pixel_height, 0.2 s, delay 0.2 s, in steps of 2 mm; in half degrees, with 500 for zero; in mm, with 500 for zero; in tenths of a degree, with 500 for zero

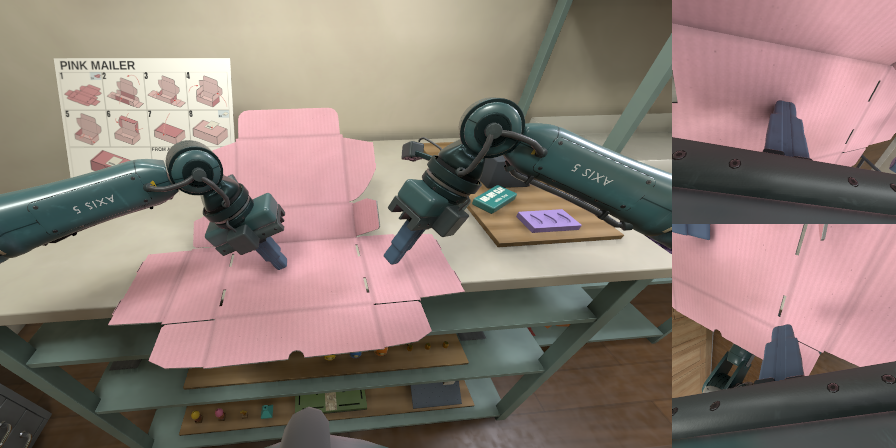R 89 304 308, -41 91 -7, 73 38 57, 0. L -100 362 350, 41 91 7, 91 -41 8, 0. Base. Camera 1238, 0 62 78, 100 0 0

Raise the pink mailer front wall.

R360298458532458481500 L280264432499500500500 B500500500
